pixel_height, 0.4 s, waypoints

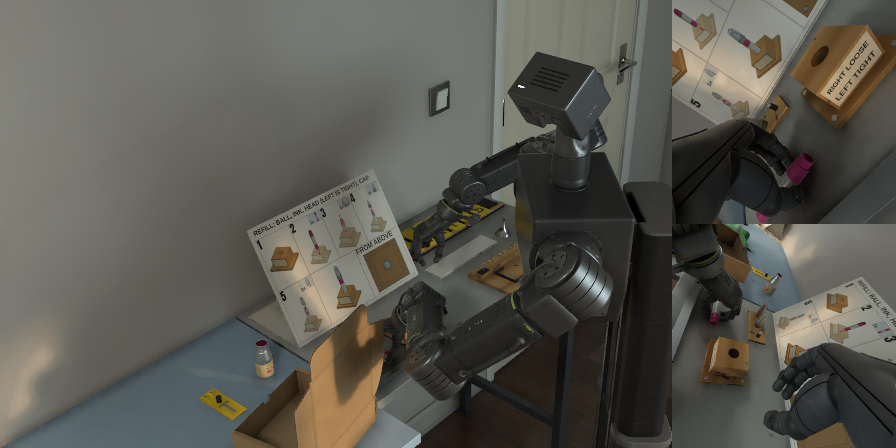R 155 1102 1777, 0 100 0, -99 0 -16, 20, tips 13 23 105, 20 55 105, 5 56 105, -9 33 55, -17 33 50. L 32 1230 1583, -19 97 -18, 70 0 -72, 19, tips 13 -24 104, 20 -55 105, 5 -55 105, -9 -34 56, -18 -32 50. Base. Camera 1245, -3 49 87, 100 6 0

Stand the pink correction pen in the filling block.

R428259143500500500499t500500500i500500500m500500500r500500500l500500499 L383354014500500500481t500500500i500503500m500507500r500499500l500500499 B500500500
